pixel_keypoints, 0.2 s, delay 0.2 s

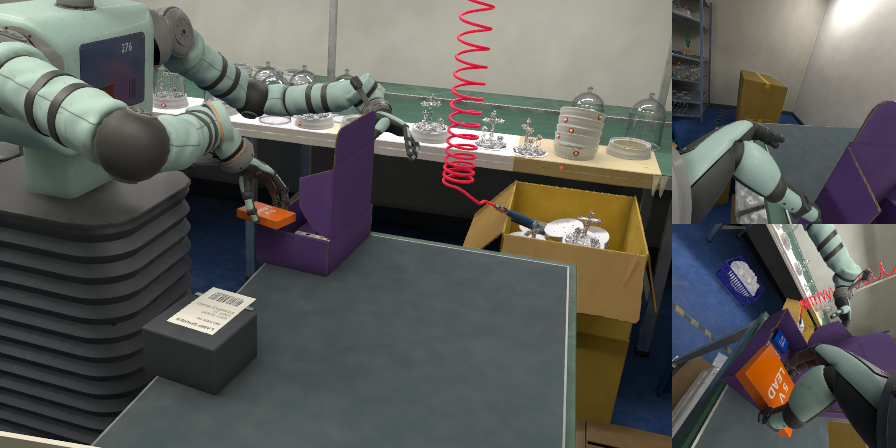R -124 -20 1267, 21 95 21, 58 -29 76, 50, tips 13 8 104, 17 70 105, 4 71 105. L 106 -150 1440, -29 77 -57, -95 -16 26, 81, tips 13 10 103, 18 -88 105, 3 -89 106. Base. Camera 1416, 4 -92 -39

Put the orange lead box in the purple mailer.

R448392546457489553471476545t501514498i500490499m500496500 L564331500t500500500i500498500m500500500 B500500500
